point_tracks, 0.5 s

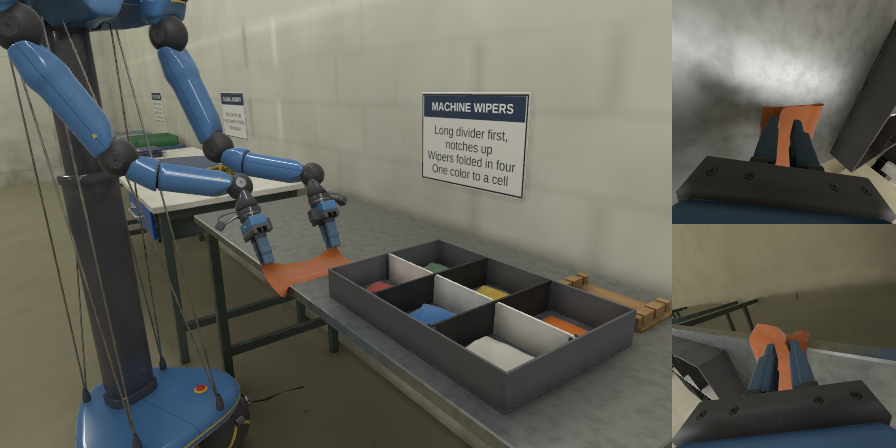R -190 101 1337, 36 92 -14, -43 30 85, 20. L -9 59 1446, 29 94 -19, 44 -31 -84, 20. Base. Camera 512, -5 -96 -29
0: (251.0, 219.4, 1.354)
1: (268.1, 257.9, 1.320)
2: (263.6, 261.4, 1.354)
10: (320.7, 205.3, 1.469)
11: (335.0, 241.2, 1.429)
12: (329.2, 244.9, 1.463)
base: (0.000, 0.000, 0.000)

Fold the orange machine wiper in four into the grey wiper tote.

0: (246.5, 213.4, 1.376)
1: (263.7, 250.0, 1.336)
2: (259.5, 254.5, 1.369)
10: (315.2, 200.0, 1.490)
11: (330.2, 234.1, 1.445)
12: (324.7, 238.5, 1.479)
